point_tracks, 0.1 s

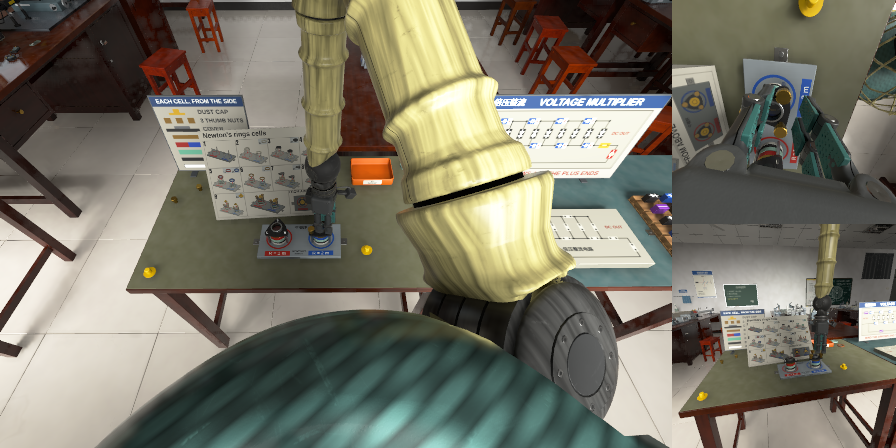R -32 -4 905, 0 60 80, -20 79 -58, 34. Base. Head -38 54. Camera 833, 0 -59 -81
0: (323.2, 195.0, 0.809)
1: (326.5, 214.8, 0.921)
2: (322.5, 228.8, 0.889)
base: (0.000, 0.000, 0.000)
head: (-0.663, 0.937)

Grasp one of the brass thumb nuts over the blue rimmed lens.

0: (325.4, 195.0, 0.809)
1: (324.9, 214.8, 0.921)
2: (328.3, 228.8, 0.890)
